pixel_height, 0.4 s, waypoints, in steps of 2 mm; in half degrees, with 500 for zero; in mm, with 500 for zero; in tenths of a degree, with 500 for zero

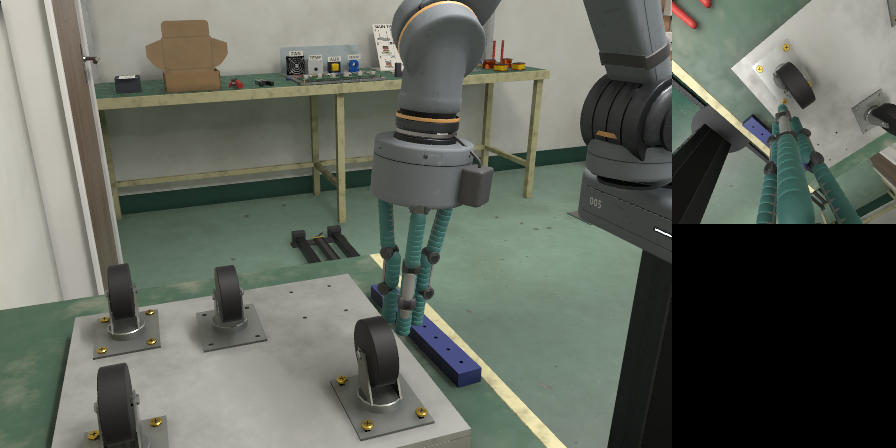R 68 330 576, -10 99 -5, -90 -11 -42, 20. Base. Camera 1215, -1 36 93, 100 2 0

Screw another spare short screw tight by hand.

R400282472501549497500 B500500500
